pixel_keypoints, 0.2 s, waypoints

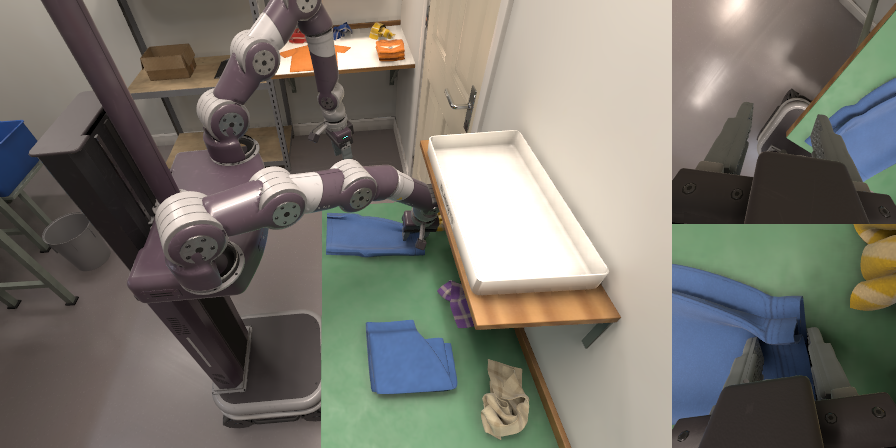R 241 35 1140, 0 44 90, 100 -2 1, 46. L 24 -221 1212, 17 63 76, 45 63 -63, 59. Base. Camera 1653, -7 -68 -73

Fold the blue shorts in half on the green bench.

R583489501567516501585515501 L500353499 B500500501
